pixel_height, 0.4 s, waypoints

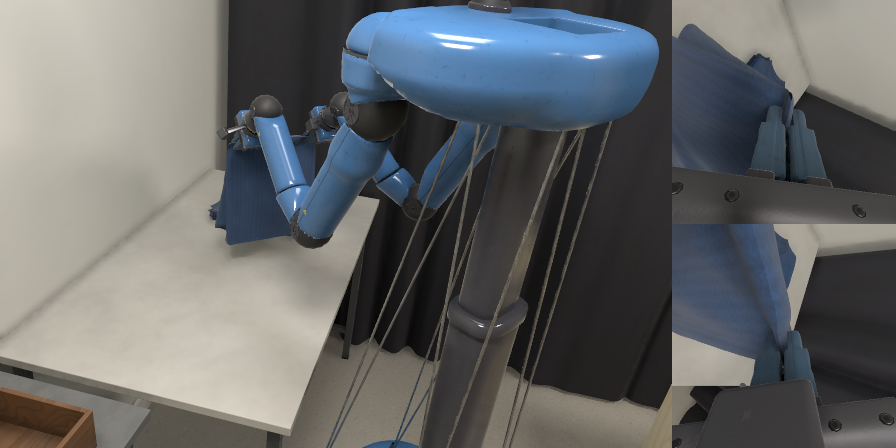R -24 542 1618, -39 64 66, -32 -77 55, 8. L -215 541 1505, -38 64 66, -33 -76 56, 7. Base. Camera 945, 5 45 89, 99 -10 0

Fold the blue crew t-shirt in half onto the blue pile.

R304132407500482500497 L240143406500481500499
